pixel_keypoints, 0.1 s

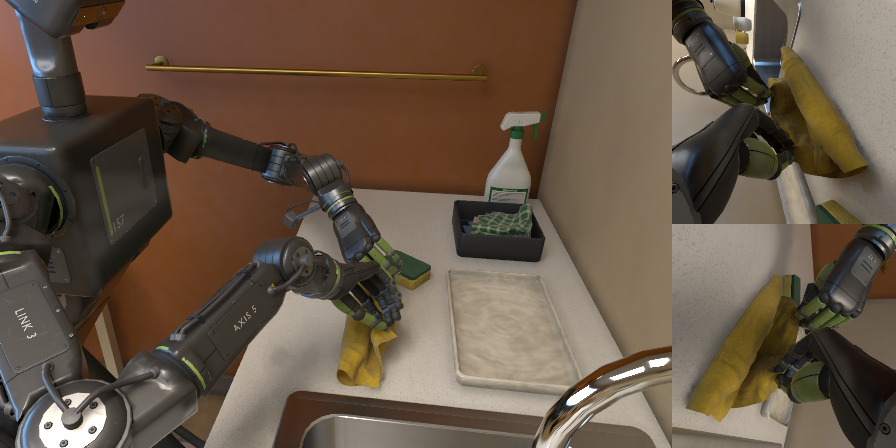R 71 156 788, 64 74 21, 23 -44 87, 0, tips 13 45 122, 21 56 125, 4 53 124, -12 50 122, -27 51 109. L 87 96 905, 67 67 31, 5 -46 89, 0, tips 17 -43 123, 22 -58 126, 4 -57 125, -12 -52 121, -27 -54 109. Base. Camera 1483, 0 -89 -46

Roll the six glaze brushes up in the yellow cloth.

R493565501542651499544640499t503505499i499494498m500499500r500500500l500500500 L501512500545572500545581500t501483493i499515494m500505498r500500500l500499500 B500500500
